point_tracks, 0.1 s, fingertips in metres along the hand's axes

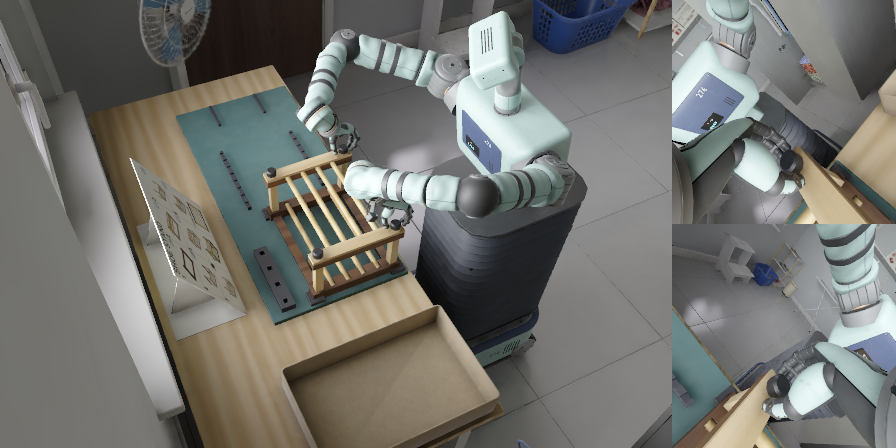R 19 -215 1868, -1 65 76, 84 -40 36, 33, tips 12 16 105, 18 62 105, 4 62 105. L 153 -1 1687, -2 65 76, -95 22 -21, 32, tips 12 -17 104, 18 -62 106, 3 -62 105. Base. Camera 1489, 1 -64 -76
0: (342.5, 114.4, 1.777)
1: (333.8, 150.7, 1.858)
2: (349.6, 144.0, 1.877)
3 thumb: (0.012, 0.016, 0.105)
4 index: (0.018, 0.062, 0.105)
5 middle: (0.004, 0.062, 0.105)
10: (398.7, 190.2, 1.597)
11: (384.9, 224.7, 1.682)
12: (404.0, 220.2, 1.693)
13 thumb: (0.012, -0.017, 0.104)
14 index: (0.018, -0.062, 0.106)
15 middle: (0.003, -0.062, 0.105)
base: (0.000, 0.000, 0.000)

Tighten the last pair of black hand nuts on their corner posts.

0: (343.0, 114.4, 1.777)
1: (337.5, 152.7, 1.853)
2: (346.5, 141.5, 1.883)
10: (399.4, 190.7, 1.596)
11: (388.2, 228.3, 1.675)
12: (401.6, 217.2, 1.700)
